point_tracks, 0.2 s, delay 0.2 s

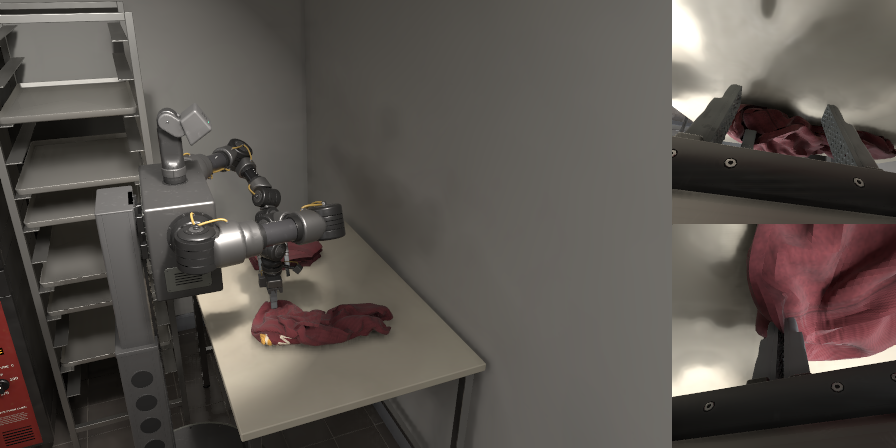R -207 264 1810, -1 91 43, 27 41 -87, 3. L -218 182 1963, 15 98 -15, 97 -11 24, 80. Base. Camera 1079, 1 -90 -43
0: (271.2, 271.3, 1.759)
1: (272.1, 300.8, 1.821)
2: (273.3, 304.6, 1.800)
10: (270.2, 240.9, 1.981)
11: (288.1, 272.0, 1.975)
12: (260.6, 275.6, 1.951)
base: (0.000, 0.000, 0.000)

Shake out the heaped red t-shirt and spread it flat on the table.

0: (271.3, 265.4, 1.746)
1: (272.2, 295.6, 1.805)
2: (273.3, 298.8, 1.788)
